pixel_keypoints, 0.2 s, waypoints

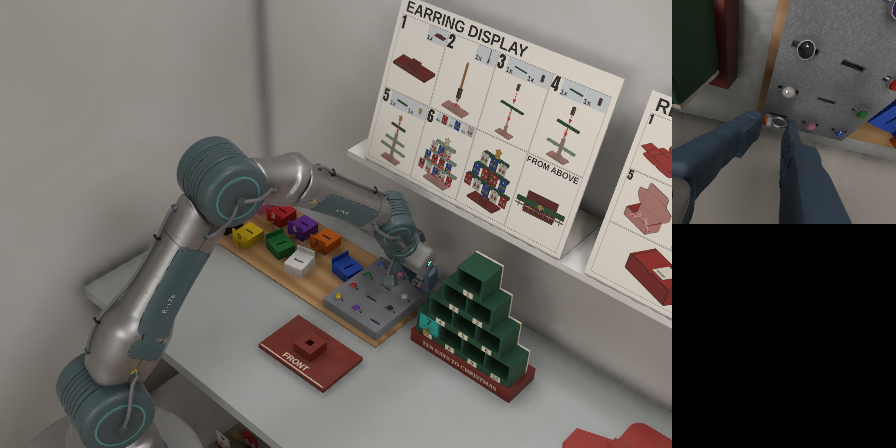R 156 101 1833, 24 45 86, -75 -47 46, 27. Base. Camera 1277, 0 -78 -62

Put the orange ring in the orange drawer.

R551521490572570490555554489 B500500500
